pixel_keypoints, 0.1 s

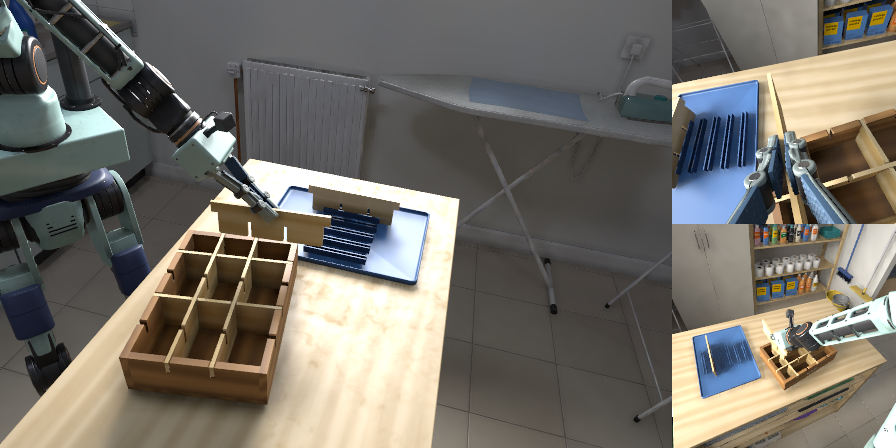R -124 -26 899, 65 67 36, -14 57 -81, 5. Base. Camera 699, 7 -81 -59

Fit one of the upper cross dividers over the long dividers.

R355426463408492465405501470 B500500500
